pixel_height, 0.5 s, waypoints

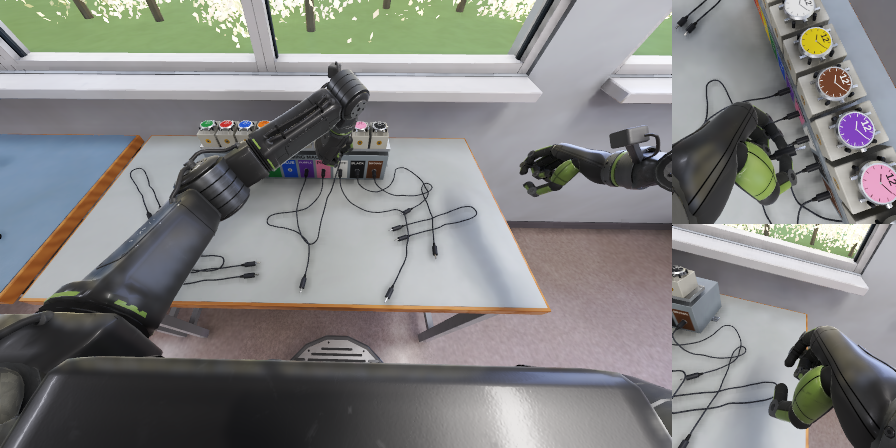R 417 365 365, -41 90 16, 19 -8 98, 13, tips 17 27 106, 17 67 108, 7 43 74, -10 41 66, -21 39 59. L 15 416 521, 45 81 38, 87 -49 1, 2, tips 17 -33 107, 19 -55 108, 7 -45 63, -10 -43 56, -22 -42 51. Base. Head 1 56. Camera 558, 0 83 56, 100 0 0

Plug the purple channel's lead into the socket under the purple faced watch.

R520180193500500500501t500500500i500500501m500500500r500500499l501499499 L340150142499496500498t500494496i502510494m500500499r500500500l500500500 B500500500
